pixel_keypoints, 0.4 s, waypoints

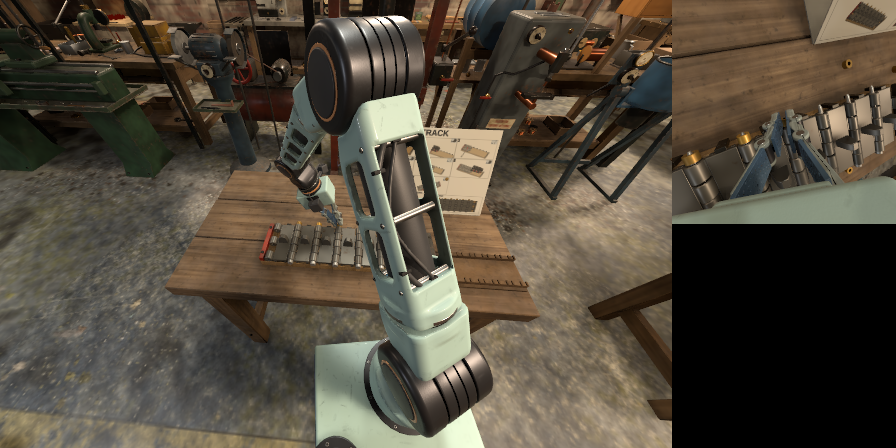R 1 -12 764, 38 50 77, 92 -18 -34, 9. Base. Camera 640, 0 -64 -77

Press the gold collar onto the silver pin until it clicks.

R500467499500499503505500513 B500500500
